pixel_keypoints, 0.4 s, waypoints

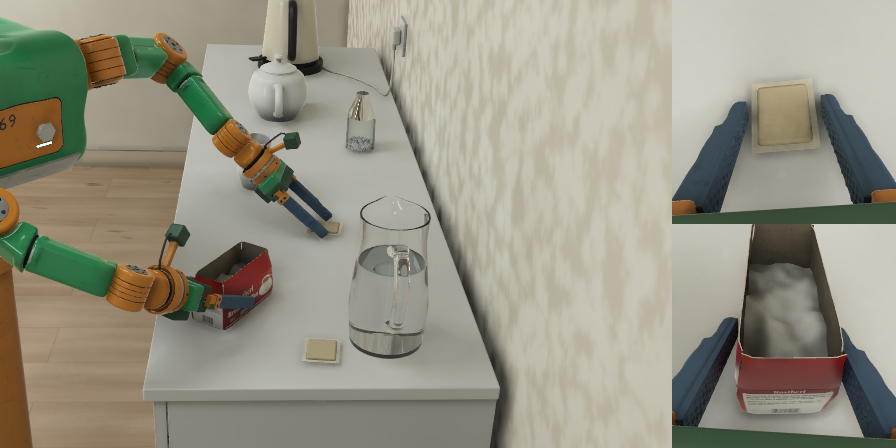R -171 107 1485, 46 9 88, 84 29 -47, 74. L -24 -3 1762, 71 66 25, -10 45 -89, 59. Camera 797, 4 -89 -44

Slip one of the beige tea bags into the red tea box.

R343597500367587499412615501 L439431500484510502488483499
